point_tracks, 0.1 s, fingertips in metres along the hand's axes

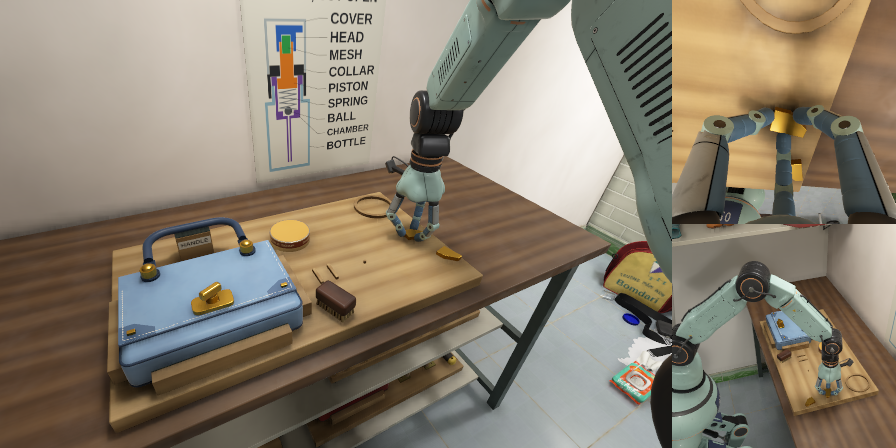R 164 14 747, -4 83 55, 100 -1 10, 25, tips 0 -21 146, 18 10 146, -17 10 146. Base. Camera 462, 4 -83 -56
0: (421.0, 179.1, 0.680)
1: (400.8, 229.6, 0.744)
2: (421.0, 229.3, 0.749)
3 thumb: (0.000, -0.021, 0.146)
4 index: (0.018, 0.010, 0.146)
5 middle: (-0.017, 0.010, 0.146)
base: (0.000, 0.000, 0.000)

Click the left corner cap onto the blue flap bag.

0: (421.0, 179.1, 0.680)
1: (404.3, 229.5, 0.745)
2: (417.7, 229.3, 0.748)
3 thumb: (0.000, -0.016, 0.144)
4 index: (0.010, 0.007, 0.143)
5 middle: (-0.009, 0.005, 0.143)
